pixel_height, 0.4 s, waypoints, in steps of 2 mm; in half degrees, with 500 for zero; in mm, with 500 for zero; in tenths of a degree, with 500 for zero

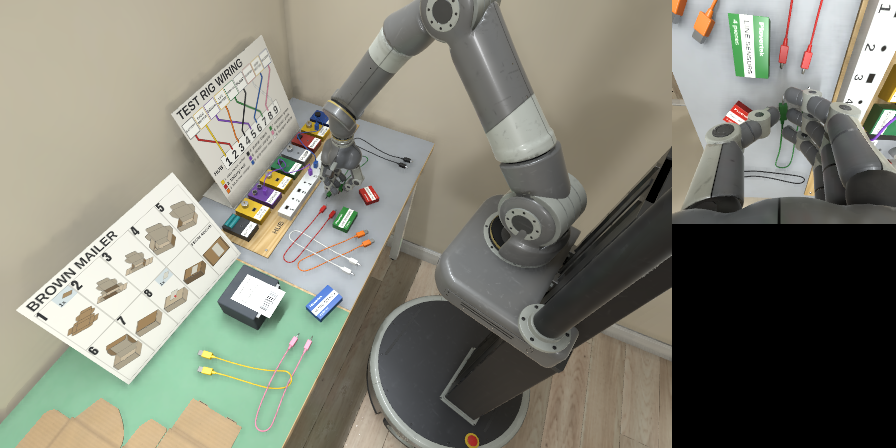R 19 904 792, 0 100 0, -90 0 43, 8, tips 0 -18 176, 30 9 177, 0 14 179, -30 8 177. Base. Camera 1777, 0 82 58, 100 0 0

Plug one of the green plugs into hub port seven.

R340146508500463500492t500504498i500500500m500494498r500501500 B500500500
